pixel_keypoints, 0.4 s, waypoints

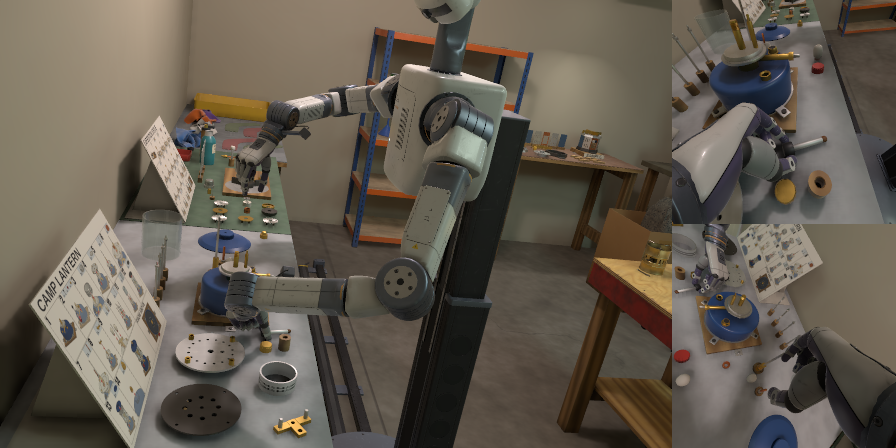R -225 -95 1597, -15 93 33, -59 18 -78, 27, tips 15 18 124, 15 77 126, 6 44 74, -10 40 66, -22 39 60. L -165 246 1350, 28 79 54, 50 36 -79, 9, tips 15 -30 125, 15 -64 126, 6 -44 74, -10 -40 67, -22 -39 60. Base. Camera 1538, 15 -93 -33

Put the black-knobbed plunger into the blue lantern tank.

R421383500424445502410448498t500500500i500500499m500500499r500500500l500500500 L409601500429661503426654497t501485495i502516494m500500497r500500497l501500498 B500500500
